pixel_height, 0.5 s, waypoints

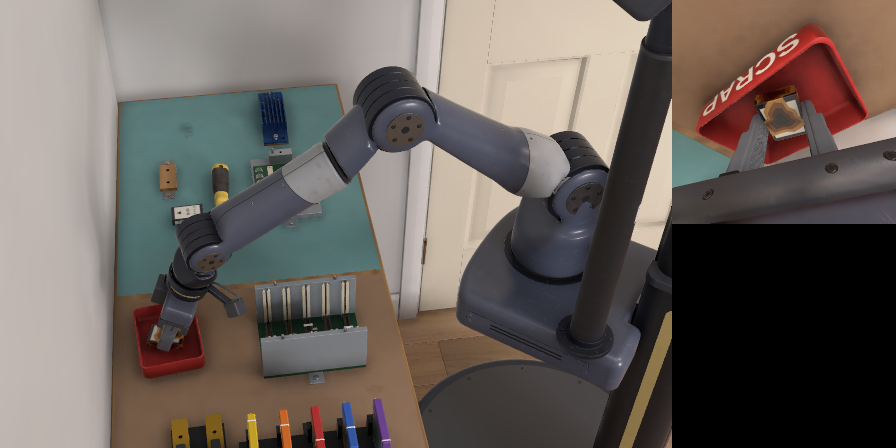R -269 1218 1026, -35 94 2, -11 -1 -99, 36. Base. Camera 1245, 0 69 72, 100 0 0

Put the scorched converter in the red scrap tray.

R167332028500500500514
